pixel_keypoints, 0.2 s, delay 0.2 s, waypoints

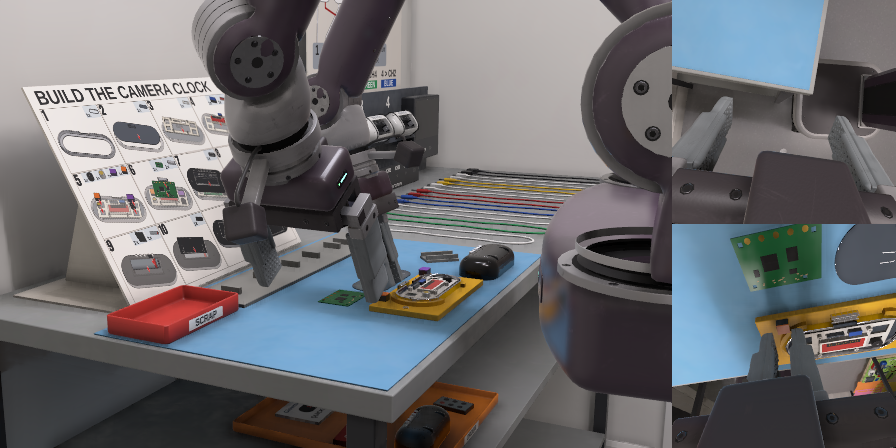R 60 63 1026, 31 95 4, 45 -18 87, 16. L -14 43 731, 22 76 61, 89 10 -44, 94. Base. Camera 1089, 0 -98 -20

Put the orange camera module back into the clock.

R520446502544592502555581502 L446407500 B500501500
